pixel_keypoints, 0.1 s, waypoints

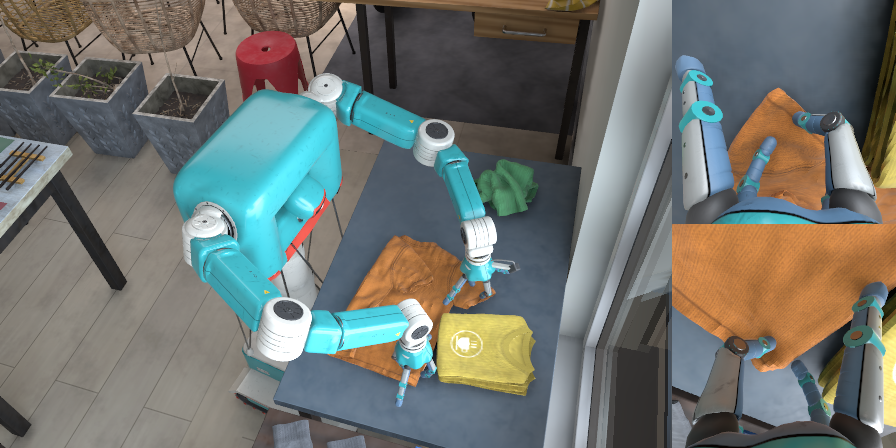R 185 345 1489, 12 66 74, 89 26 -38, 29, tips 0 -21 123, 92 0 112, 0 21 123, -96 0 108. L 362 167 1620, 15 68 72, 42 61 -67, 30, tips 0 22 123, 94 0 111, 0 -21 123, -93 0 111. Base. Camera 1369, -12 -66 -74

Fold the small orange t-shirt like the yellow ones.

R575677500567711500587722500t500499500i504500496m500501500r500500500 L640551499644603501635586498t500500500i503500497m500500500r497500497 B500500500
